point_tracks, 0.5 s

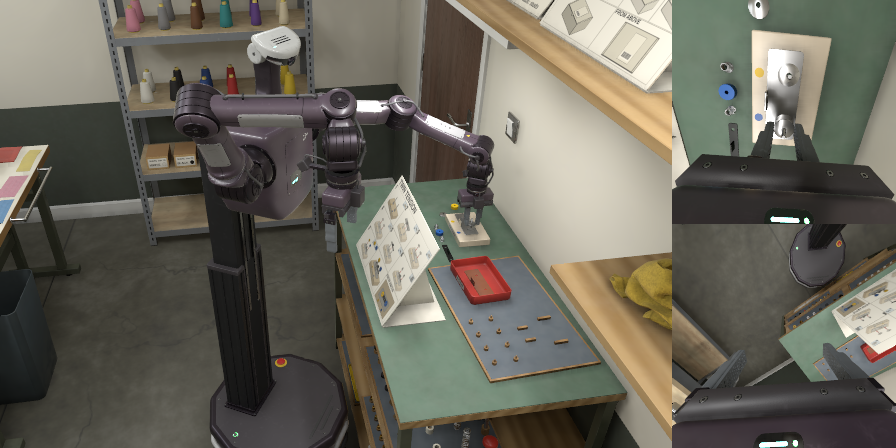R 14 16 1330, 1 84 55, 36 -51 78, 110. L 472 -9 2136, 1 84 55, 99 -7 10, 28. Base. Camera 1238, -1 -84 -55
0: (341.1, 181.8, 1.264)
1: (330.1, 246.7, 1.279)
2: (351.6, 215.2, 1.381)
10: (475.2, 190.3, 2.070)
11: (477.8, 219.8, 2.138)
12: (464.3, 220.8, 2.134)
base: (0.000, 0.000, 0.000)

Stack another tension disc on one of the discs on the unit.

0: (341.1, 181.8, 1.264)
1: (330.1, 246.7, 1.280)
2: (351.6, 215.2, 1.381)
10: (474.8, 193.6, 2.078)
11: (475.9, 223.0, 2.145)
12: (465.6, 223.8, 2.141)
